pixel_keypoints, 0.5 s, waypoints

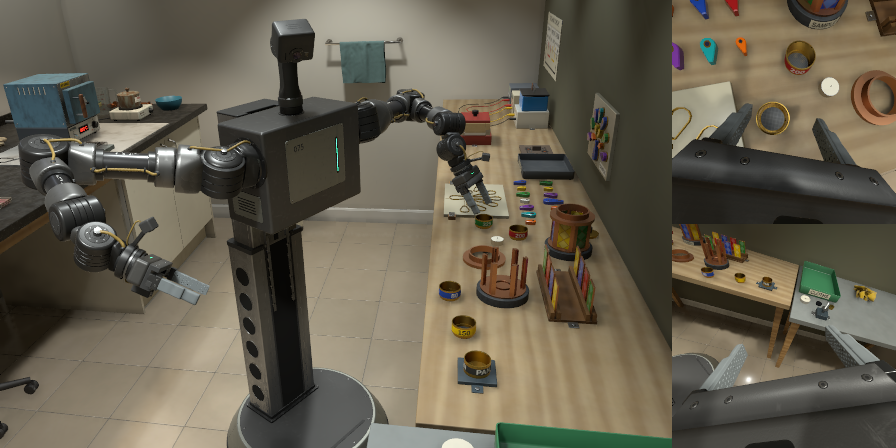R -264 131 1104, 90 42 8, 7 2 -100, 110. L 467 -60 1855, 48 87 6, -58 37 -73, 85. Base. Camera 1673, -5 -91 -42

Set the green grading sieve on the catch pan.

R304562500367594500356608500 L624420513634477514648460513
